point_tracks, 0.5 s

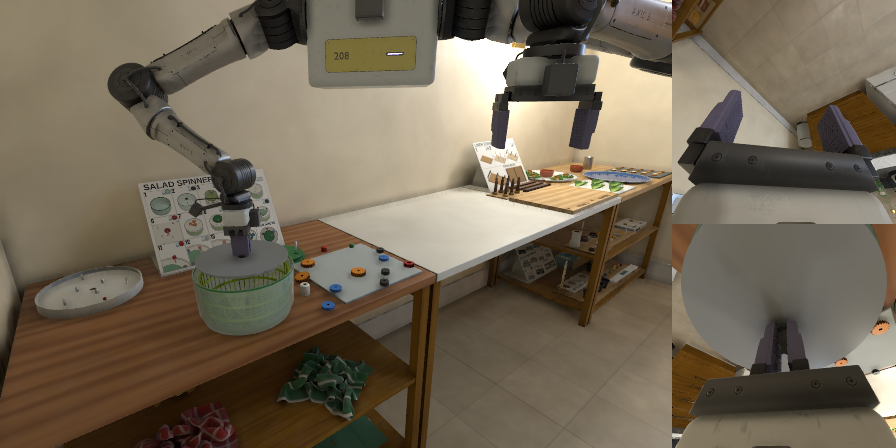R -224 58 852, 1 95 32, -9 -31 95, 11. L 284 -119 502, 1 95 32, 98 4 -17, 94. Base. Camera 498, -1 -95 -32
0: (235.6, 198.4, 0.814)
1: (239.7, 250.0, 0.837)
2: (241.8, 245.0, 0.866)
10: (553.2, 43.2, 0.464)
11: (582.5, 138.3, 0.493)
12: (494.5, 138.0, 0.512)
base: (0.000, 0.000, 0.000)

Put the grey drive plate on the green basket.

0: (237.0, 204.3, 0.818)
1: (241.2, 254.4, 0.848)
2: (242.6, 251.0, 0.866)
